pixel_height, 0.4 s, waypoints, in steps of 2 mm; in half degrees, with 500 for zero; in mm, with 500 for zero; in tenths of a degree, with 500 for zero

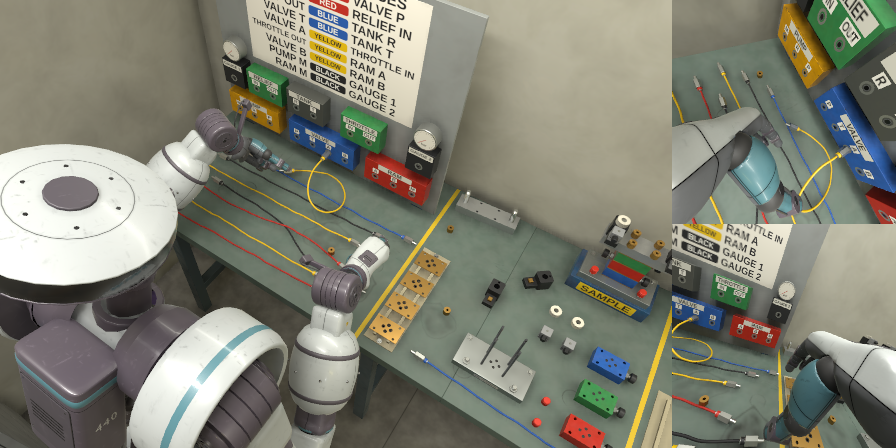R 98 1115 705, 7 92 38, 70 -31 64, 62, tips 22 1 153, 22 112 155, 8 55 93. L -151 1125 1033, 79 60 -9, 44 -67 -59, 59, tips 21 -5 153, 22 -114 155, 9 -55 92. Base. Camera 2067, 1 80 59, 100 -2 0

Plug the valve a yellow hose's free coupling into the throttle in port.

R351250478502517531475t500518500i500482500m500500500 L276164465522513524476t502483482i501516489m500500500 B499500500
